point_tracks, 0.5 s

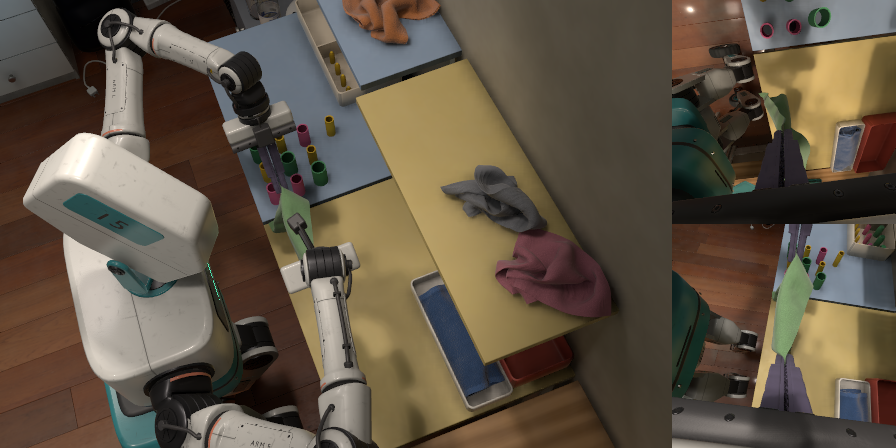R -38 83 1383, -8 6 100, 93 -35 9, 2. L -113 -79 1479, 23 75 62, 93 -37 10, 3. Base. Camera 1515, -9 -47 -88
0: (318.3, 266.8, 1.264)
1: (309.5, 268.7, 1.382)
2: (320.3, 264.6, 1.384)
10: (261.7, 135.0, 1.405)
11: (284.3, 181.8, 1.480)
12: (273.8, 185.9, 1.478)
base: (0.000, 0.000, 0.000)

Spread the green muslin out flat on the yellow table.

0: (316.6, 268.4, 1.296)
1: (308.5, 270.0, 1.415)
2: (318.2, 266.3, 1.417)
10: (257.2, 139.6, 1.436)
11: (280.7, 184.6, 1.511)
12: (269.8, 189.3, 1.508)
